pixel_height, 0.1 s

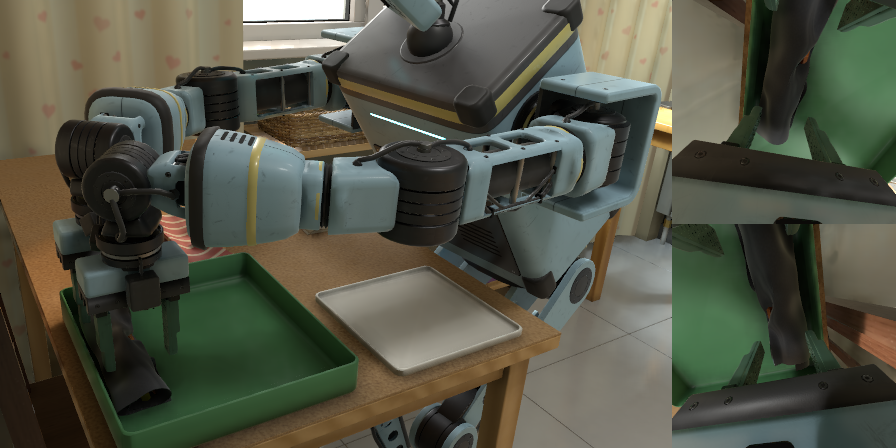R -267 455 752, 1 100 -1, -86 0 -51, 59. L -204 453 652, 1 100 -1, 85 0 52, 61. Base. Camera 506, 2 40 92, 100 -5 0

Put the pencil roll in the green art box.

R112296063 L141340065500500500502 B500500500
